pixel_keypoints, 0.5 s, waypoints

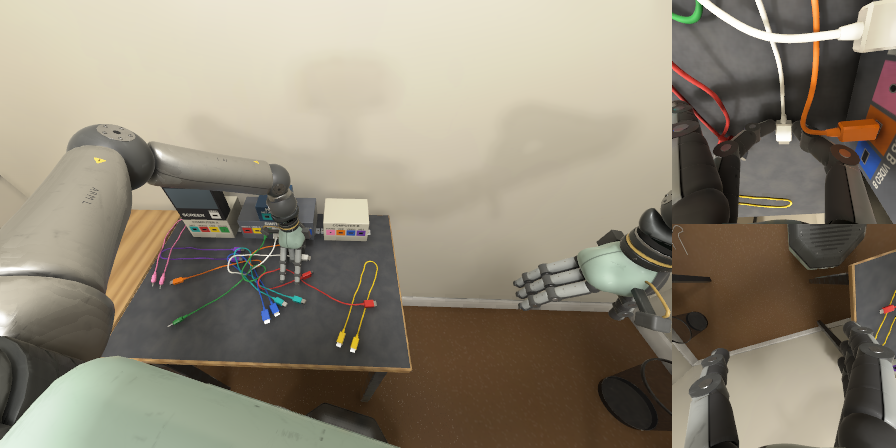R 414 138 448, 0 67 74, -97 -19 17, 126, tips 0 -75 145, 23 74 147, 0 74 147, -23 74 147. L -116 101 825, 10 67 74, 21 -74 64, 17, tips 0 18 146, 23 -100 131, 0 -17 147, -23 -99 133. Base. Camera 701, 0 -67 -75

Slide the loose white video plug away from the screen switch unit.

R789560499i500500500m500500500r500500500 L494520453499553450497561463t500482492i500509507m500526487r500507505 B500500500
